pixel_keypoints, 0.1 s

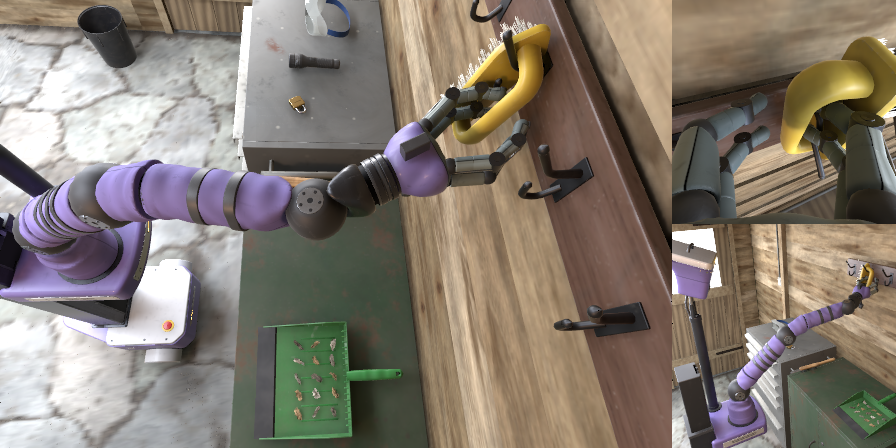R 203 -125 444, 90 -42 -3, -39 -86 33, 30, tips 18 -23 147, 18 23 147, -18 26 147, -18 -23 146. Camera 950, 9 -40 -91

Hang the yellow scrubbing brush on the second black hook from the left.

R566414502666377501643326504i500500500m500505501r500500500
